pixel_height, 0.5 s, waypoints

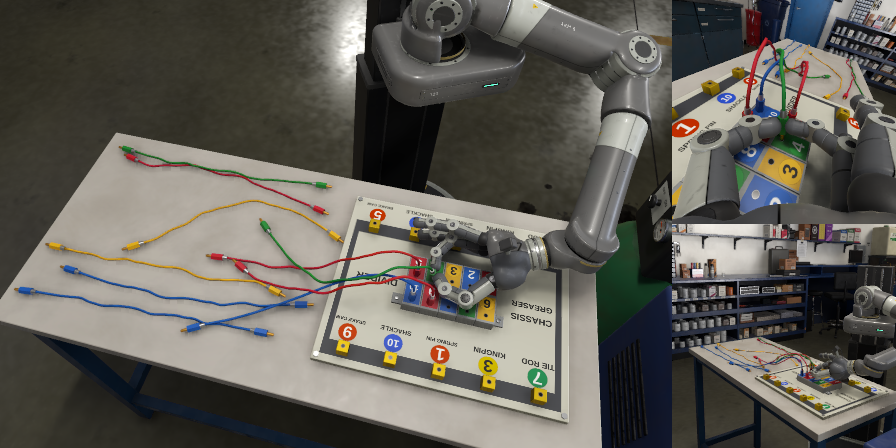R 185 853 470, -96 29 -5, -10 -16 98, 4, tips 0 -16 158, 30 95 176, 0 12 160, -30 94 176. Base. Camera 919, 0 83 56, 100 0 0

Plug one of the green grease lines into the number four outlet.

R435271060500500500496t500515490i500500500m500474482r500501500 B500500500
